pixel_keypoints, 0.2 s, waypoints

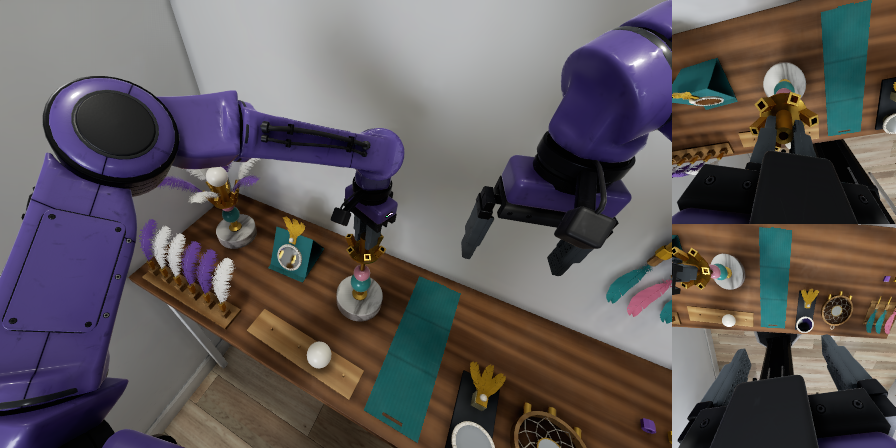R 220 36 369, 0 68 73, 97 18 -17, 94. L 64 30 629, 0 69 73, 63 57 -53, 22. Base. Camera 740, 0 -69 -73

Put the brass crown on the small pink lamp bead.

R729426499 L534457500535528503523513498 B500500500
